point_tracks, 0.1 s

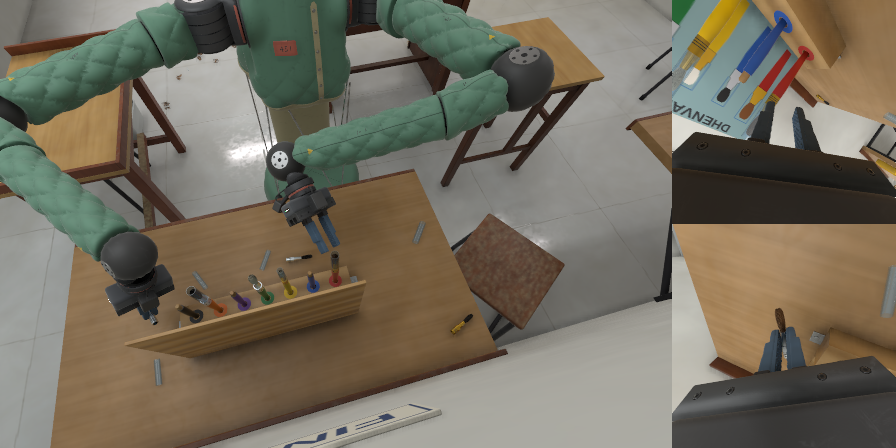R -426 200 726, -24 68 69, 71 -37 61, 8. L -16 46 712, 46 89 1, 69 -36 63, 26. Base. Camera 807, 0 -45 -89
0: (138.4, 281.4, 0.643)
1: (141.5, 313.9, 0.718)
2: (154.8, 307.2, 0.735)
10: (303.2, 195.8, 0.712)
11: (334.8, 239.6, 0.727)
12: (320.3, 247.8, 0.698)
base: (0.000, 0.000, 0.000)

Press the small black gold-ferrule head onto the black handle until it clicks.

0: (146.0, 272.9, 0.646)
1: (146.0, 308.8, 0.714)
2: (154.9, 303.7, 0.728)
10: (318.4, 197.4, 0.704)
11: (347.6, 241.1, 0.735)
12: (335.9, 249.9, 0.702)
